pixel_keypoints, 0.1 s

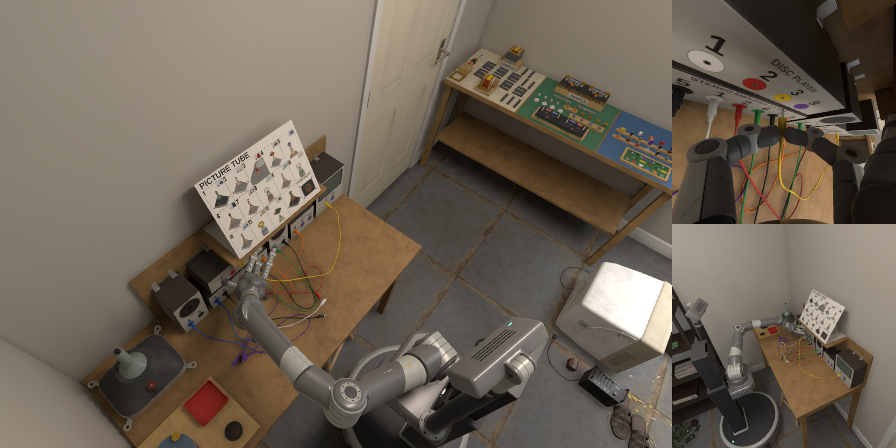R -321 180 1484, -17 -37 91, 50 -83 -24, 4, tips 0 -17 159, 30 126 156, 0 10 161, -30 127 155. Camera 1460, 7 -59 -81

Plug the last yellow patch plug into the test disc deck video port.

R414593501413571500415567501t500516489i500500500m500475482r500500500
